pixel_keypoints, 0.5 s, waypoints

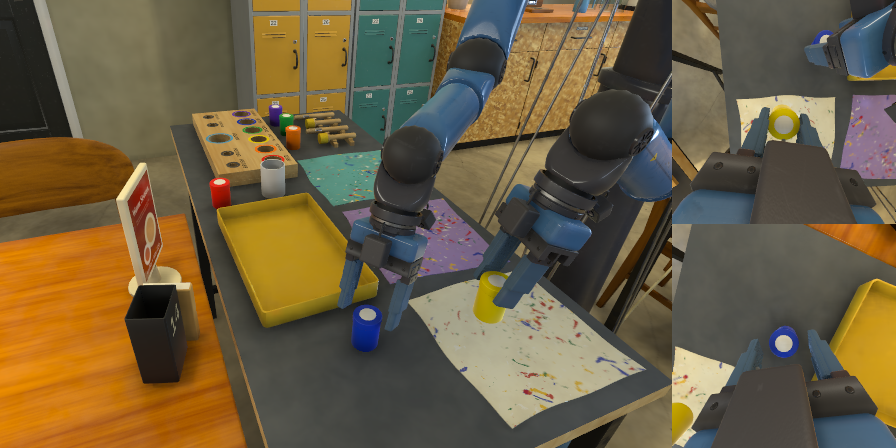R 47 120 633, -23 94 26, -84 -33 43, 66. L 206 78 571, -38 81 44, -22 -54 81, 40. Base. Camera 509, 5 -84 -54

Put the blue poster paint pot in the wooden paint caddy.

R552521509557656508505620508 L713473500648569496670610504 B500500500
